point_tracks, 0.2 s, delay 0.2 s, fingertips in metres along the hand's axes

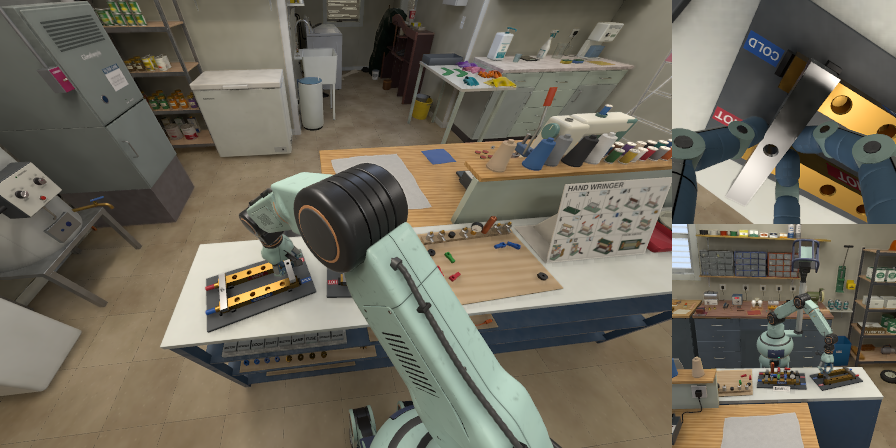R -165 139 742, 8 62 78, -92 34 -18, 16, tips 0 -21 146, 10 9 143, -10 9 143. Base. Head -6 47. Camera 715, 0 -68 -73
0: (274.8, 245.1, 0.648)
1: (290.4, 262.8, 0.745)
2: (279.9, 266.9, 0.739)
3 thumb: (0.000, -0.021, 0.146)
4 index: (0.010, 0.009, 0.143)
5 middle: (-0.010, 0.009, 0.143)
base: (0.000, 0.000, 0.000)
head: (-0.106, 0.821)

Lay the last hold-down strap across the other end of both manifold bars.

0: (276.0, 248.7, 0.662)
1: (289.1, 266.5, 0.757)
2: (282.9, 268.9, 0.753)
3 thumb: (0.000, -0.012, 0.142)
4 index: (0.006, 0.004, 0.140)
5 middle: (-0.005, 0.003, 0.141)
head: (-0.108, 0.821)
